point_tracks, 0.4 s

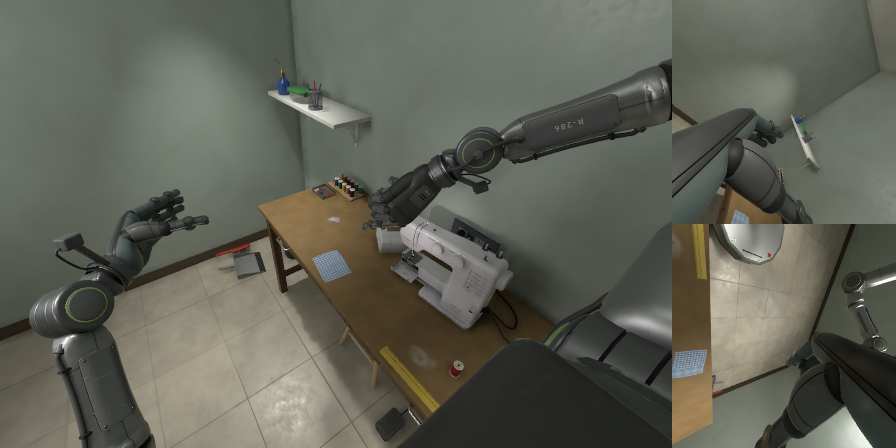R 104 -47 673, -47 -11 88, -51 84 -17, 80, tips 18 -13 147, 19 119 149, 7 52 88, -12 47 79, -26 46 71. L -310 -33 586, 70 -45 55, 71 40 -58, 114, tips 18 13 147, 25 -124 148, 5 -124 149, -15 -125 145, -33 -123 122. Head -34 38. Camera 928, 0 -79 -62
0: (415.0, 205.7, 0.568)
1: (388.8, 185.8, 0.681)
2: (368.5, 220.8, 0.664)
3: (0.018, -0.013, 0.147)
4: (0.019, 0.119, 0.149)
5: (0.007, 0.052, 0.088)
6: (-0.012, 0.047, 0.079)
7: (-0.026, 0.046, 0.071)
10: (120.6, 234.2, 0.519)
11: (199.5, 219.9, 0.547)
12: (173.2, 195.8, 0.624)
13: (0.018, 0.013, 0.147)
14: (0.025, -0.124, 0.148)
15: (0.005, -0.124, 0.149)
16: (-0.015, -0.125, 0.145)
17: (-0.033, -0.123, 0.122)
head: (-0.594, 0.663)

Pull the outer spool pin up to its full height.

0: (406.2, 180.7, 0.597)
1: (399.9, 187.0, 0.726)
2: (363.4, 187.4, 0.699)
4: (0.018, 0.124, 0.147)
6: (-0.012, 0.048, 0.079)
7: (-0.025, 0.046, 0.071)
10: (121.1, 234.1, 0.519)
11: (200.0, 219.9, 0.547)
12: (173.6, 195.7, 0.624)
